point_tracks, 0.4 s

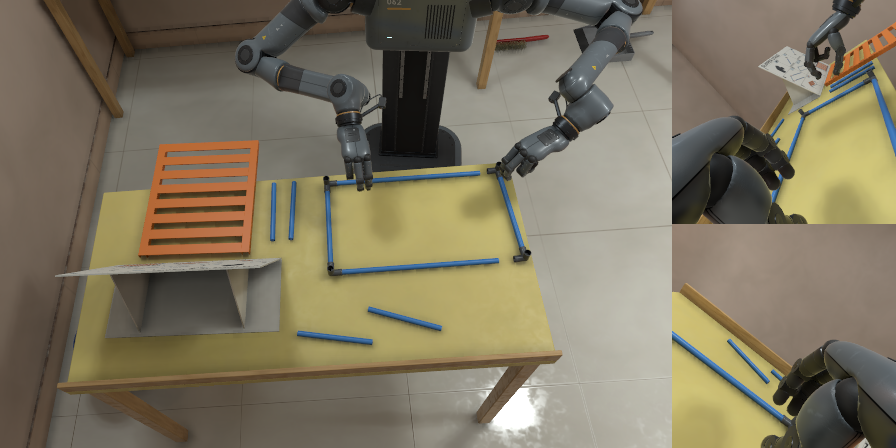R 67 -107 1387, 11 82 56, 7 56 -83, 29, tips 17 24 123, 26 70 124, 6 70 124, -13 40 67. L 432 -130 1372, -27 63 73, 83 -24 51, 34, tips 17 -22 123, 26 -72 125, 6 -72 124, -13 -40 67. Base. Camera 2051, -6 -50 -86
0: (358.1, 135.1, 1.320)
1: (361.4, 174.5, 1.408)
2: (363.5, 184.5, 1.367)
3: (0.017, 0.024, 0.123)
4: (0.026, 0.070, 0.124)
5: (0.006, 0.070, 0.124)
6: (-0.013, 0.040, 0.067)
10: (539.1, 132.3, 1.285)
11: (520.3, 167.3, 1.386)
12: (505.5, 171.5, 1.358)
13: (0.017, -0.022, 0.123)
14: (0.026, -0.072, 0.125)
15: (0.006, -0.072, 0.124)
16: (-0.013, -0.040, 0.067)
base: (0.000, 0.000, 0.000)

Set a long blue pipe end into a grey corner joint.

0: (357.8, 135.0, 1.320)
1: (361.2, 174.5, 1.408)
2: (363.3, 184.4, 1.367)
4: (0.026, 0.069, 0.124)
10: (538.9, 132.2, 1.285)
11: (520.2, 167.2, 1.386)
12: (505.3, 171.5, 1.358)
14: (0.026, -0.073, 0.125)
15: (0.006, -0.073, 0.124)
base: (0.000, 0.000, 0.156)
